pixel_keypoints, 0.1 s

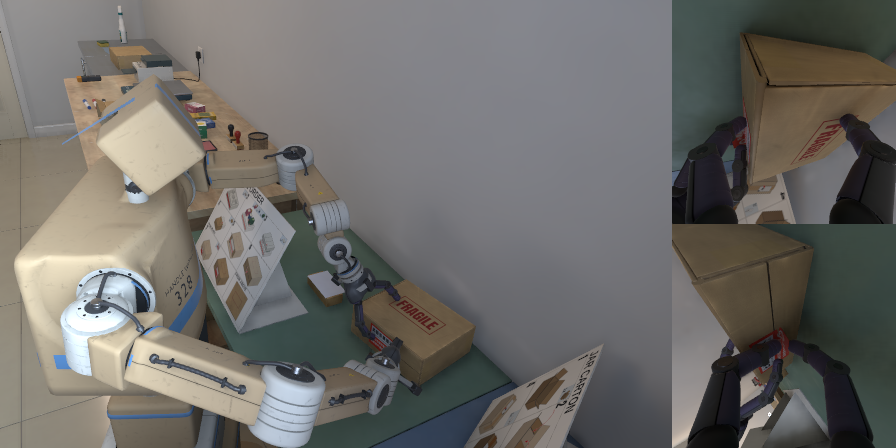R 118 302 1138, 17 6 98, -55 84 4, 6, tips 0 -11 143, 0 12 146. L 112 231 1211, 49 77 41, 56 -64 53, 109, tips 0 73 143, 0 -52 147. Base. Camera 1684, 5 -87 -50

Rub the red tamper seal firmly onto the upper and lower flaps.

R547708500557678501541712500t500471505i500511500 L521589504554619500531668505t500481504i500506500 B500500500
